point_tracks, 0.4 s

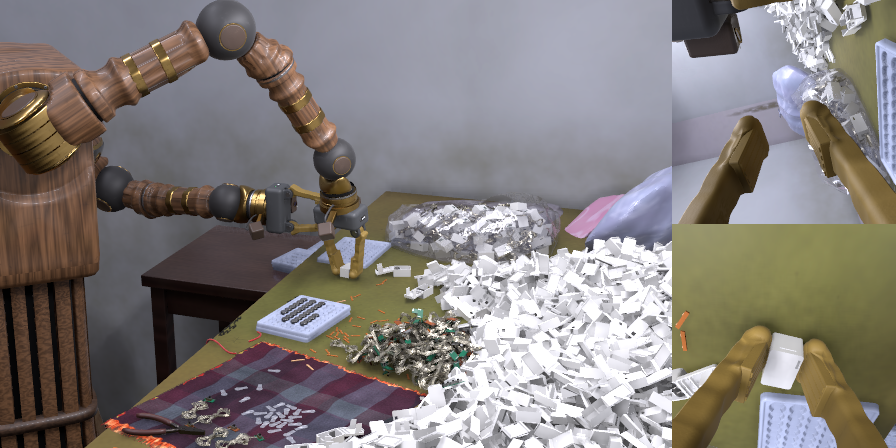R 19 77 1982, 10 89 44, -84 -16 51, 19. L -10 -19 2049, 93 10 -34, 1 95 31, 24. Camera 714, -1 -95 -31
0: (338.9, 205.4, 1.928)
1: (355.2, 268.2, 1.972)
2: (336.6, 264.3, 1.991)
10: (269.5, 206.4, 2.091)
11: (329.6, 224.3, 2.056)
12: (329.3, 201.2, 2.042)

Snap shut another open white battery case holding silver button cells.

0: (338.5, 207.9, 1.929)
1: (358.7, 271.1, 1.969)
2: (332.9, 265.9, 1.996)
10: (269.5, 206.4, 2.091)
11: (329.5, 224.2, 2.056)
12: (329.2, 201.1, 2.042)
